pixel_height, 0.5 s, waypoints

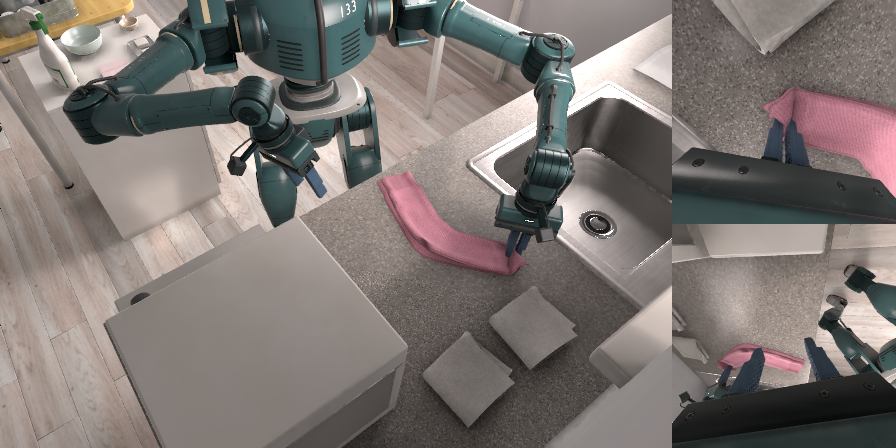R -63 694 630, 35 94 1, -69 25 68, 56. L 341 829 569, -4 99 -13, -96 0 29, 6. Base. Camera 848, -1 79 61, 100 2 0

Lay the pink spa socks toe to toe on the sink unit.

R307183154 L486224078488504464499 B500500500
